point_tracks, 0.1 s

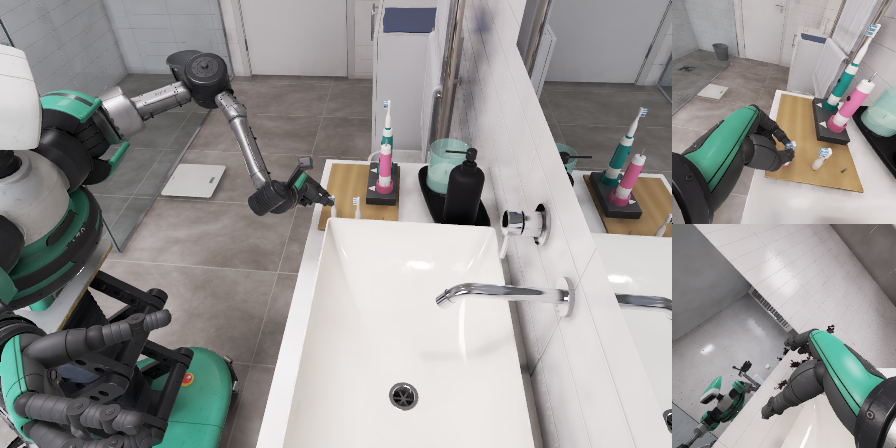R -157 118 378, 98 -15 9, 15 49 -86, 96, tips 15 -12 123, 21 106 124, 4 106 125, -13 107 122, -28 104 102. L -20 -60 1121, 71 36 61, 28 65 -71, 0, tips 15 -36 125, 16 -57 126, 6 -43 75, -10 -40 66, -22 -39 59. Base. Camera 791, -4 -73 -68
0: (-9.6, 392.7, 0.367)
1: (156.7, 319.0, 0.428)
2: (127.2, 427.7, 0.328)
3: (0.015, -0.012, 0.123)
4: (0.021, 0.106, 0.124)
5: (0.004, 0.106, 0.125)
6: (-0.013, 0.107, 0.122)
7: (-0.028, 0.104, 0.102)
10: (289.0, 177.6, 1.048)
11: (327.9, 200.8, 1.114)
12: (325.7, 195.7, 1.128)
13: (0.015, -0.036, 0.125)
14: (0.016, -0.057, 0.126)
15: (0.006, -0.043, 0.075)
16: (-0.010, -0.040, 0.066)
17: (-0.022, -0.039, 0.059)
base: (0.000, 0.000, 0.000)

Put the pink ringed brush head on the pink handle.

0: (-9.3, 392.6, 0.367)
1: (156.9, 319.0, 0.428)
2: (127.5, 427.5, 0.328)
10: (289.0, 177.6, 1.049)
11: (327.9, 200.8, 1.114)
12: (325.8, 195.8, 1.128)
13: (0.017, -0.058, 0.115)
14: (0.020, -0.035, 0.115)
15: (0.006, -0.043, 0.072)
16: (-0.010, -0.040, 0.063)
17: (-0.021, -0.039, 0.056)
